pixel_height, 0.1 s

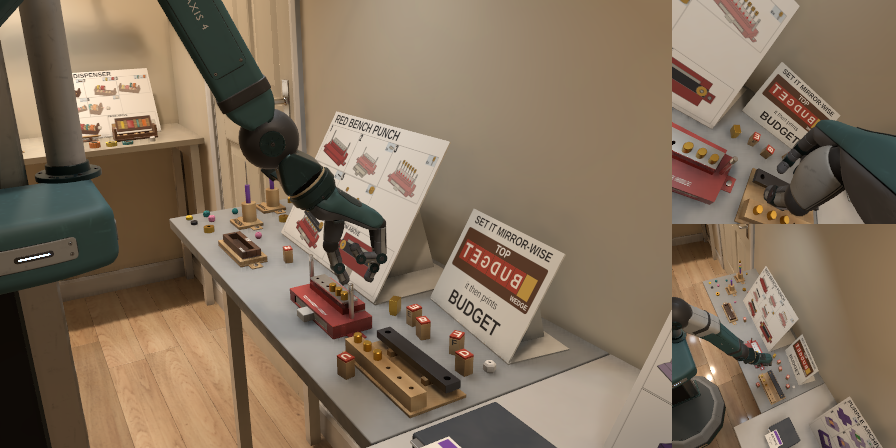R 19 355 818, 0 100 0, 98 0 22, 10, tips 15 29 124, 15 65 126, 7 44 75. Base. Camera 474, -1 32 95, 100 3 0

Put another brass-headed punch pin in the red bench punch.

R368295107499509500499t500500500i500500500m500500500 B500500500
